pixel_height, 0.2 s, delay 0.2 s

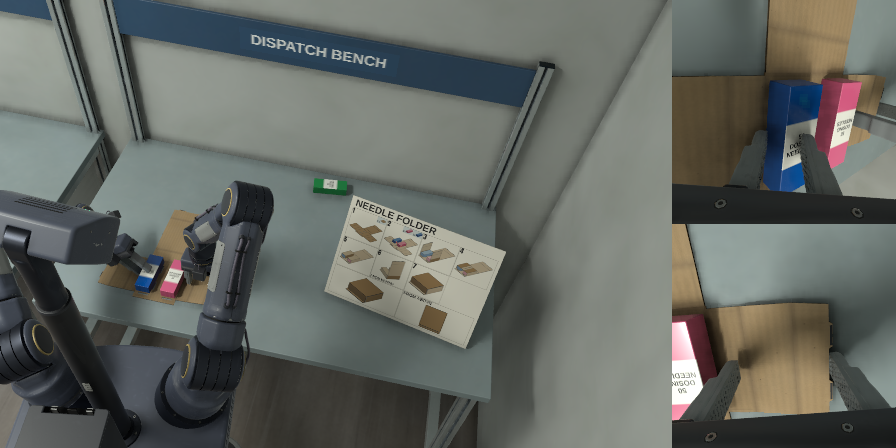R -248 1436 945, -4 100 1, 98 4 -19, 81. L -426 1432 979, 63 77 -12, 75 -64 -15, 30. Base. Camera 1462, 6 77 63, 100 -8 0

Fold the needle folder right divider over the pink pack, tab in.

R200276051500500501499 L142269025500500501499 B500500500
